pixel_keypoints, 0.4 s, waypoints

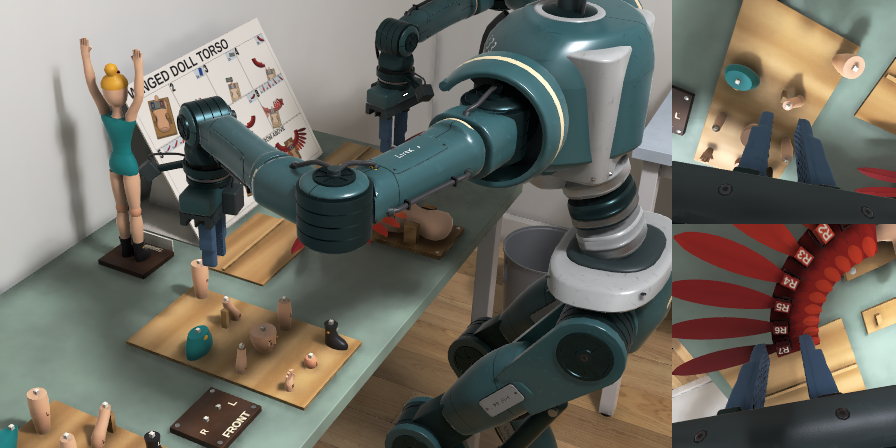R 106 -152 1880, -1 86 51, -66 38 -65, 30. L -177 42 1453, -1 86 51, 29 -48 83, 22. Base. Camera 909, 1 -86 -50

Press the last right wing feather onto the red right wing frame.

R558277496563359497547372496 L373433500384530500372552500 B500500500
